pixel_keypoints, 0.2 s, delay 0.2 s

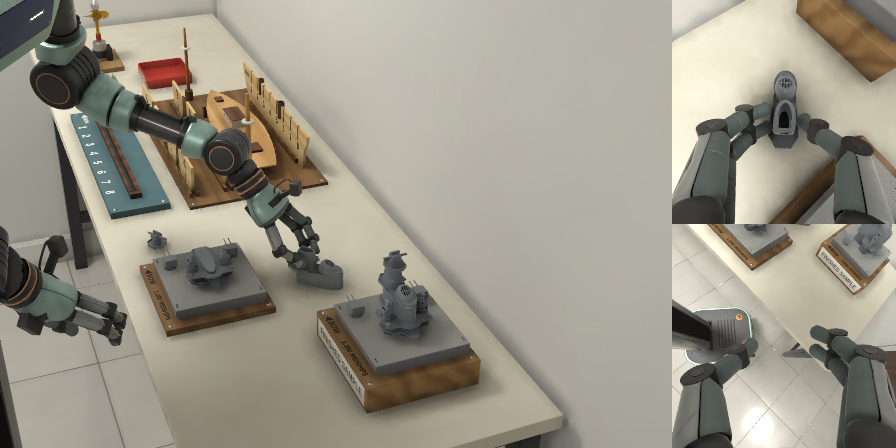R -331 143 1350, 37 44 82, 91 -1 -41, 57, tips 0 -38 145, 12 37 147, -12 37 147. L -58 56 1818, 57 79 23, -35 48 -80, 27, tips 0 24 145, 12 -22 146, -12 -20 147. Base. Camera 1041, 1 -86 -52

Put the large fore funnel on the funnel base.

R203605500233654501281657499t500500500i500500500m500500500 L429467500463552502471536498t500498500i500506500m500503500 B500500500
